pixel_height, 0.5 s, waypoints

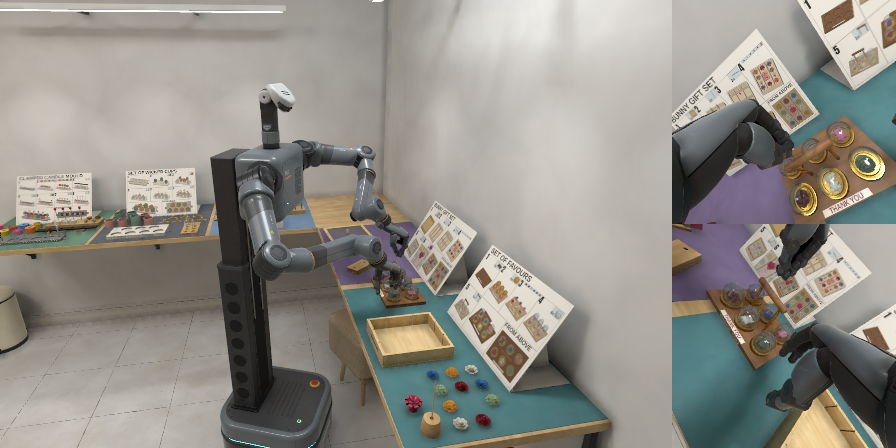R 174 760 1362, -2 100 -1, 81 2 59, 59, tips 16 9 124, 27 84 125, 6 84 125, -13 40 67. L 241 704 1538, 0 100 -1, -98 0 -17, 0, tips 17 -44 122, 24 -52 125, 6 -48 123, -13 -42 60. Base. Camera 871, 0 35 94, 100 1 0

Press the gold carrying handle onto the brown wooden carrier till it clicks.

R385286111500500500501t500500500i500500500m500501500r500500499 L392237202500500500549t501531502i503472500m500467502r500502507 B500500500
